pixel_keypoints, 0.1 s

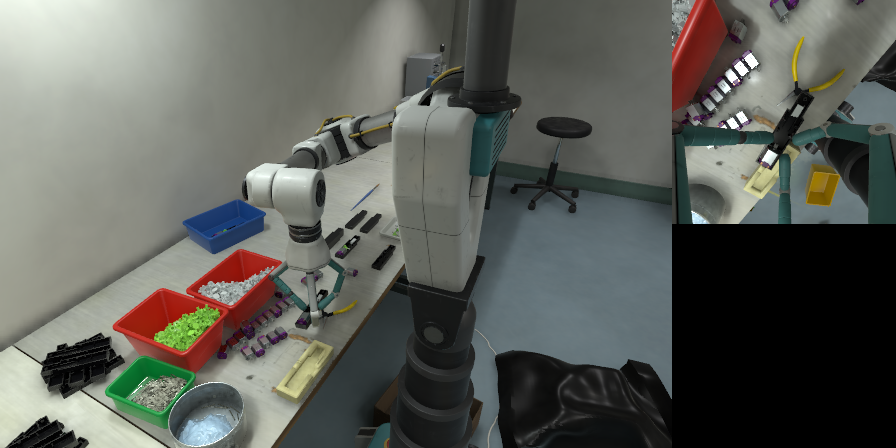R -44 197 873, 5 87 49, 92 15 -36, 26, tips 0 -21 167, 15 10 167, -15 10 166. Base. Camera 657, -2 -87 -50

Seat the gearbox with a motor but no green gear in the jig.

R468608440467676443481684446t500503499i500498500m500499500 B500500500
